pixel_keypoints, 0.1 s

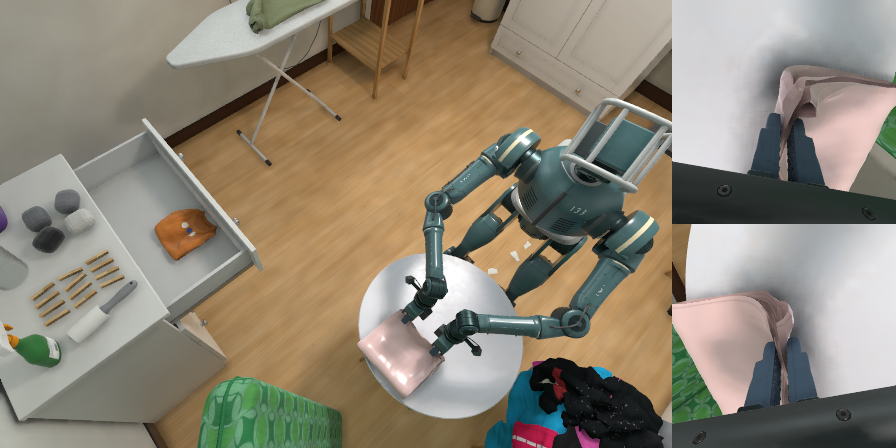R 250 336 1370, -30 64 71, 72 -34 61, 8. L 337 433 1324, -29 64 71, -72 34 -61, 8. Base. Camera 2134, 2 -47 -88

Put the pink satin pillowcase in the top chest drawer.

R586611490570639493572635488 L618660489598687492600682487 B500500500
